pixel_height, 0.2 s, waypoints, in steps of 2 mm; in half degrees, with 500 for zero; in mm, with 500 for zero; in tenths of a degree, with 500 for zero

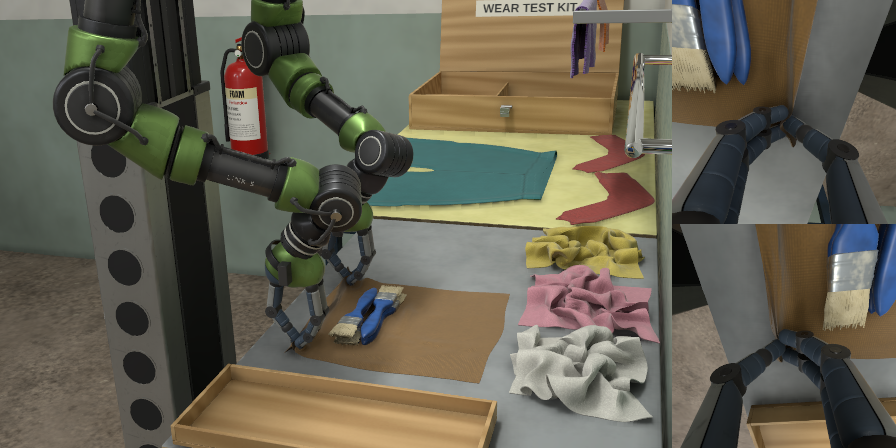R -84 581 1131, 0 100 0, 95 0 -32, 0, tips 0 -7 145, 12 3 147, -12 4 147. L -3 581 1357, 1 100 0, -95 0 33, 0, tips 0 8 145, 12 -4 146, -12 -3 147. Base. Camera 1405, -2 34 94, 100 5 0

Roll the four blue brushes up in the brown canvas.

R303328417500500500500t500523486i500482490m500482490 L354267418500500500500t500478488i500516492m500516491 B500500500
